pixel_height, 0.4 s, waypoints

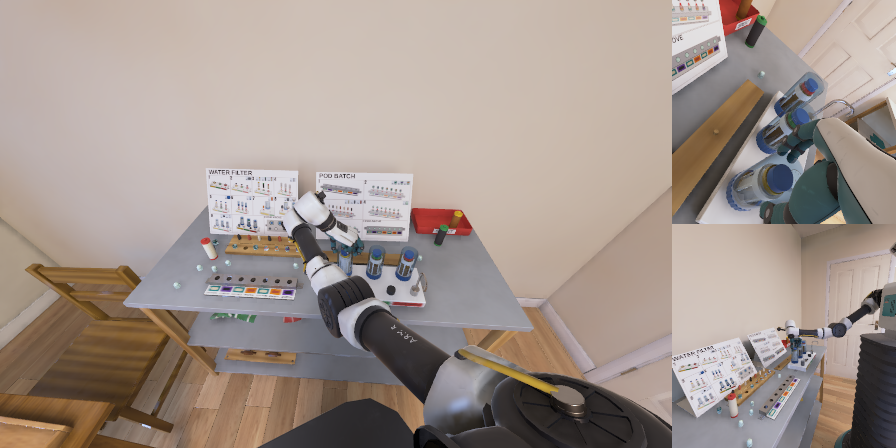R 32 573 535, 0 100 -1, 100 0 -6, 54, tips 16 11 125, 23 81 125, 6 80 125, -10 43 56, -22 42 51. Base. Head -22 40. Camera 723, 0 64 76, 100 0 0

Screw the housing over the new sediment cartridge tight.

R344250149500408501507t499497500i500504500m500504500r500498507l500498506 B500500500 E500500
